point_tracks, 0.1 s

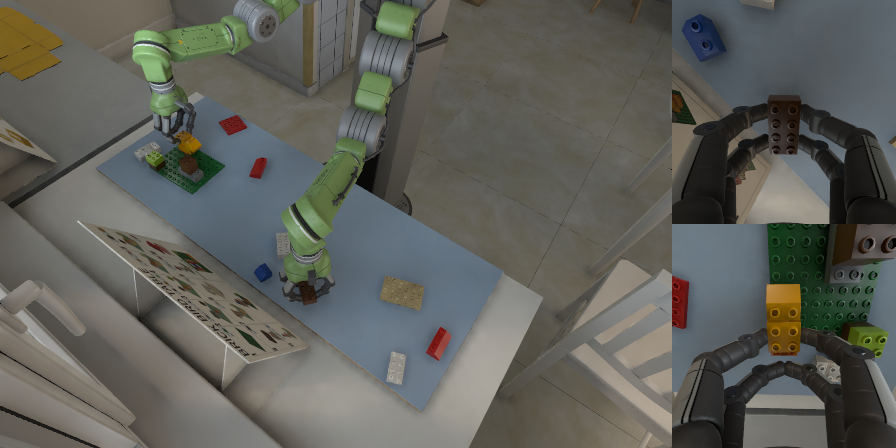R -439 -254 1202, -5 59 80, -54 66 -52, 24, tips 18 -20 146, 18 21 145, -18 5 140, -18 -5 141. L -64 142 955, -6 58 81, 96 -18 20, 25, tips 19 20 145, 18 -21 146, -18 -20 146, -18 20 146. Base. Camera 919, 6 -58 -81
0: (166.3, 96.3, 1.105)
1: (183.4, 127.7, 1.213)
2: (171.8, 136.4, 1.190)
3: (0.018, -0.020, 0.146)
4: (0.018, 0.021, 0.145)
5: (-0.018, 0.005, 0.140)
6: (-0.018, -0.005, 0.141)
10: (306.2, 259.1, 0.858)
11: (315.8, 284.8, 0.959)
12: (296.1, 289.2, 0.950)
13: (0.019, 0.020, 0.145)
14: (0.018, -0.021, 0.146)
15: (-0.018, -0.020, 0.146)
16: (-0.018, 0.020, 0.146)
base: (0.000, 0.000, 0.000)

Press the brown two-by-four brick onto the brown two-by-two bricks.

0: (167.3, 98.5, 1.110)
1: (182.4, 130.6, 1.215)
2: (174.6, 136.5, 1.200)
3: (0.018, 0.012, 0.130)
4: (0.018, -0.024, 0.120)
5: (-0.018, -0.020, 0.125)
6: (-0.018, 0.020, 0.124)
10: (302.0, 254.9, 0.858)
11: (308.8, 281.8, 0.958)
12: (295.7, 284.4, 0.953)
13: (0.018, -0.009, 0.130)
14: (0.018, 0.021, 0.122)
15: (-0.018, 0.021, 0.121)
16: (-0.018, -0.022, 0.121)
